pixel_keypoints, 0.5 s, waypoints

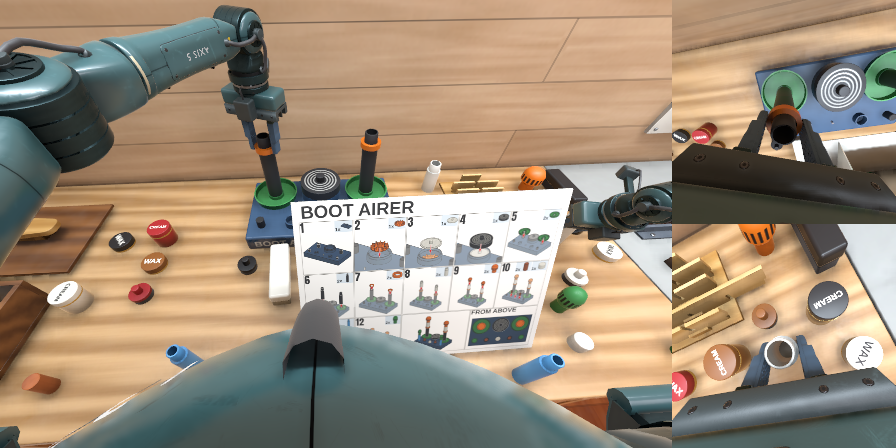R 539 7 625, 6 20 98, 99 11 -8, 35. L -157 -174 584, -1 65 76, 95 25 -21, 44. Base. Head -3 49. Camera 531, 0 -65 -76

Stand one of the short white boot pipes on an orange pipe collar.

R805427355731458383754461385 L414285479444378478411368486 B500500500 E500500
